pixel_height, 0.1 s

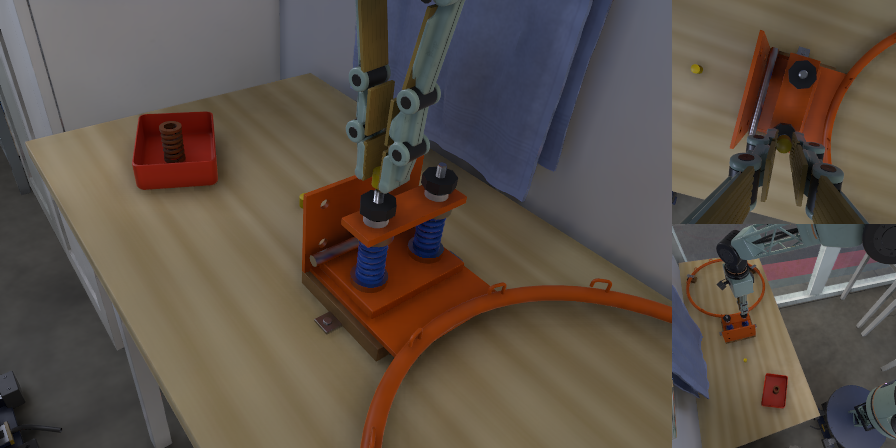R 60 269 442, 0 100 0, 70 0 -71, 16. Camera 465, 3 62 78, 100 -5 0

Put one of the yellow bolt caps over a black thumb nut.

R383161192500500500484
